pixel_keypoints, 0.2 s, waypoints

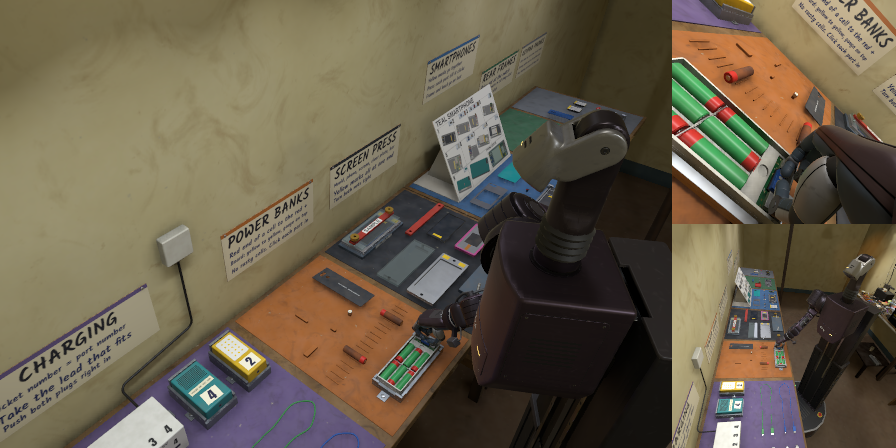R 228 297 1309, -2 78 62, -77 -41 48, 0, tips 14 31 89, 16 47 90, 6 37 62, -8 34 55, -18 33 50. Base. Camera 1885, 2 -79 -62

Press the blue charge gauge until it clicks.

R594630506592680505585675505t500500502i499500502m500500500r500499499l500500500 B500500500
